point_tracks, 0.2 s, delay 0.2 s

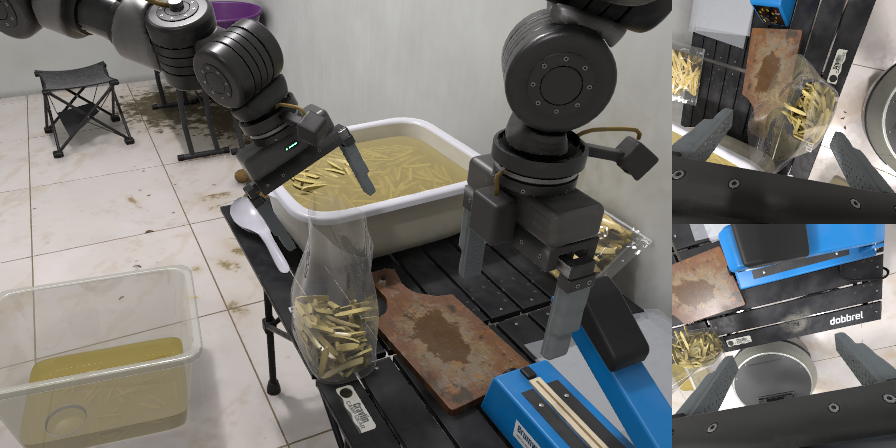R 154 67 547, -1 85 52, 40 48 -78, 110. L -12 -15 764, 44 75 48, -81 57 -14, 110. Camera 612, 1 -85 -52
0: (532.3, 178.2, 0.484)
1: (467.2, 260.3, 0.598)
2: (559.0, 345.9, 0.496)
10: (278.1, 130.7, 0.706)
11: (282.3, 241.0, 0.755)
12: (368.0, 181.5, 0.773)

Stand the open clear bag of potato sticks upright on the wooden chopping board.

0: (532.4, 178.3, 0.484)
1: (467.3, 260.3, 0.598)
2: (559.1, 346.0, 0.496)
10: (294.5, 169.2, 0.739)
11: (306.7, 266.0, 0.790)
12: (370.3, 222.1, 0.803)
